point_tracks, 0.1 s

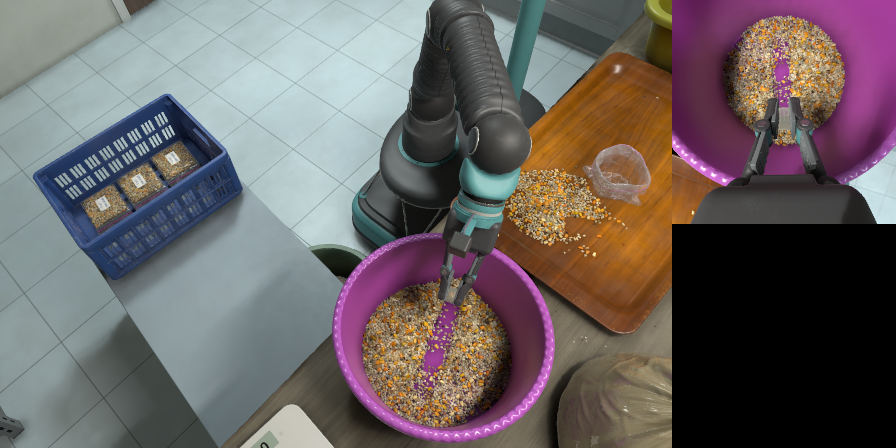R 176 101 787, -16 88 44, -90 -31 29, 11. Camera 1613, -10 -53 -84
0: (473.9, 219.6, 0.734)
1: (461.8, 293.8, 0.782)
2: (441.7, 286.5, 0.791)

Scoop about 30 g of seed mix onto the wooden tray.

0: (464.7, 230.7, 0.718)
1: (453.5, 298.4, 0.781)
2: (440.7, 293.7, 0.788)
